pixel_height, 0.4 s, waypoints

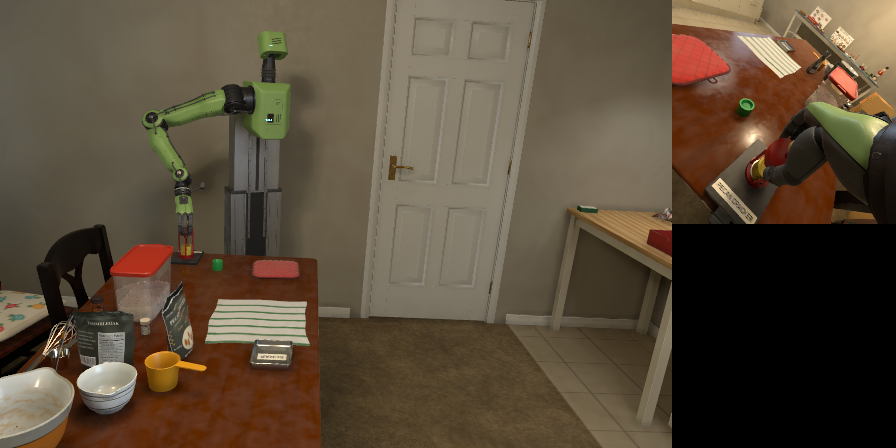R -560 644 2016, -1 100 2, 30 3 -95, 49, tips 24 14 124, 21 76 125, 4 79 125, -13 75 121. Base. Camera 773, 2 28 96, 100 -6 0

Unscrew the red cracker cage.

R186228130494439498485t493518497i499493499m501494498r500500500 B500500500
